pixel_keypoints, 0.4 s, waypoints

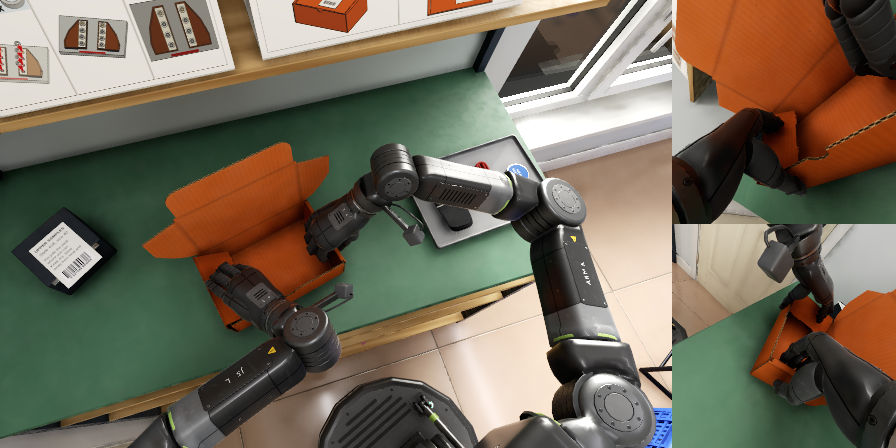R -6 52 791, -7 40 91, -87 42 -25, 16, tips 14 31 124, 21 64 126, 4 59 124, -13 61 122, -28 66 109. L -169 133 747, -43 31 85, 59 81 1, 96, tips 16 8 124, 21 -103 125, 4 -103 126, -12 -104 122, -28 -103 103. Base. Camera 1652, 3 -39 -92

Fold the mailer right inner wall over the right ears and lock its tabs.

R501504506503534504490544506t501502500i500494499m500501501r500496500l500497500 L423589516425645510389576517t499502499i500500501m500506500r498503501l500500500 B500500500
